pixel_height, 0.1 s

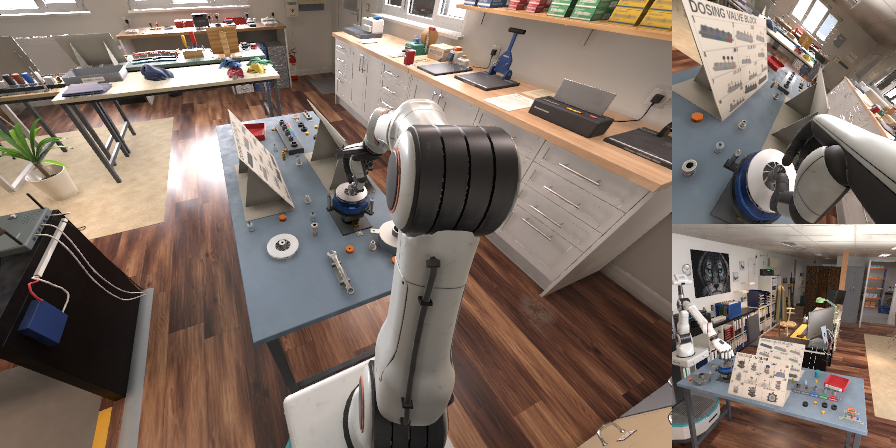R 58 532 718, 0 100 0, -31 0 95, 5, tips 25 48 154, 26 86 157, 9 62 105, -14 57 93, -30 56 84. Base. Head -22 45. Camera 689, 0 71 71, 100 0 0

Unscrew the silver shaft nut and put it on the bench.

R352185158501521499499t500500500i500499500m500500500r500500500l500500499 B500500500
